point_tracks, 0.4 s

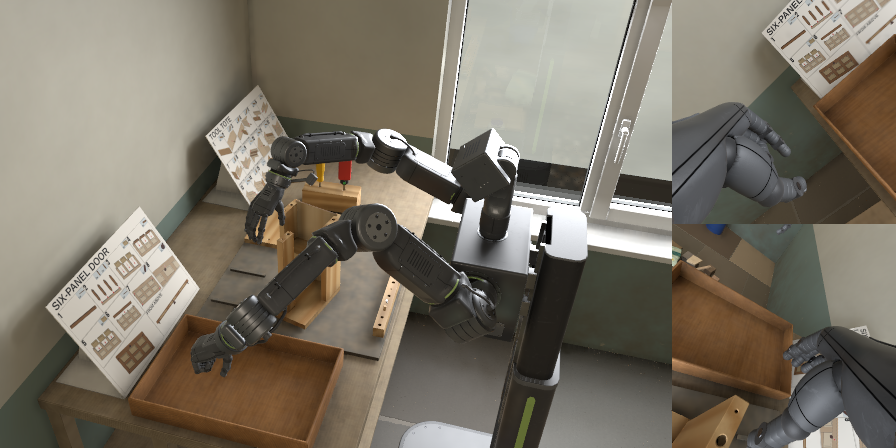R -164 16 1684, 0 80 60, -59 48 -65, 78, tips 13 -4 104, 17 86 105, 3 86 105, -10 86 102, -24 86 87. L -242 289 1342, -1 81 58, 96 18 -23, 14, tips 13 -21 104, 13 -58 105, 5 -37 62, -8 -34 56, -18 -32 50. Base. Camera 2134, 2 -81 -58
0: (266.6, 189.3, 1.613)
1: (282.0, 220.1, 1.716)
2: (256.3, 239.1, 1.653)
3: (0.013, -0.004, 0.104)
4: (0.017, 0.086, 0.105)
5: (0.003, 0.086, 0.105)
6: (-0.010, 0.086, 0.102)
7: (-0.024, 0.086, 0.087)
10: (207.2, 325.1, 1.272)
11: (221.2, 370.6, 1.338)
12: (205.4, 366.8, 1.346)
13: (0.013, -0.021, 0.104)
14: (0.013, -0.058, 0.105)
15: (0.005, -0.037, 0.062)
16: (-0.008, -0.034, 0.056)
17: (-0.018, -0.032, 0.050)
base: (0.000, 0.000, 0.000)

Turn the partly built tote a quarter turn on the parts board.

0: (275.0, 183.4, 1.597)
1: (286.5, 216.0, 1.692)
2: (267.6, 226.2, 1.663)
3: (0.013, 0.014, 0.104)
4: (0.017, 0.066, 0.105)
5: (0.003, 0.065, 0.105)
6: (-0.010, 0.066, 0.102)
7: (-0.023, 0.071, 0.092)
10: (207.4, 325.1, 1.272)
11: (221.2, 370.7, 1.338)
12: (205.5, 366.8, 1.345)
14: (0.012, -0.059, 0.105)
